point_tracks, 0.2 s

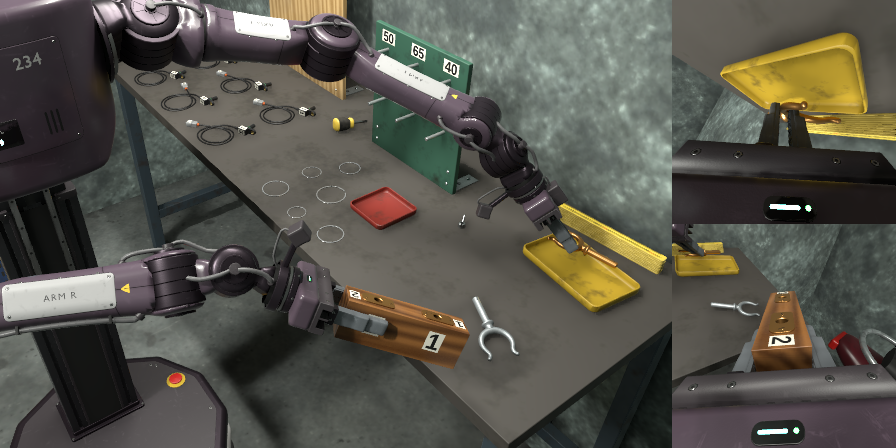R 54 128 903, 93 31 20, 7 37 -92, 45. L 424 35 1174, 63 75 20, 16 -38 91, 9. Camera 810, 0 -79 -61
0: (293.0, 289.9, 0.879)
1: (371.2, 303.5, 0.933)
2: (377.0, 327.1, 0.873)
10: (530.8, 192.1, 1.150)
11: (566.8, 239.0, 1.188)
12: (569.6, 245.6, 1.161)

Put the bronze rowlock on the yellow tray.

0: (292.5, 289.4, 0.879)
1: (371.5, 304.9, 0.926)
2: (376.1, 323.7, 0.878)
10: (526.3, 198.3, 1.160)
11: (565.3, 244.1, 1.192)
12: (566.8, 248.8, 1.174)
